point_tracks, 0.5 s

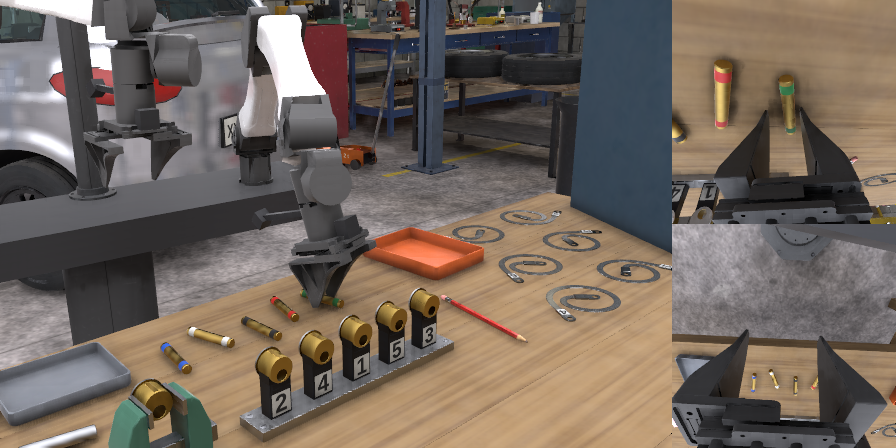R -316 -73 1102, -1 95 30, 79 -18 58, 75. L -21 106 1068, 26 95 16, 60 -29 75, 34. Camera 440, -2 -95 -30
0: (122.2, 96.2, 1.067)
1: (98.2, 179.6, 1.075)
2: (157.8, 170.9, 1.130)
10: (299.0, 217.5, 1.049)
11: (331.6, 288.1, 1.088)
12: (309.3, 301.3, 1.048)

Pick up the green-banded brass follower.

10: (298.9, 218.1, 1.048)
11: (325.1, 292.8, 1.075)
12: (315.9, 298.2, 1.058)
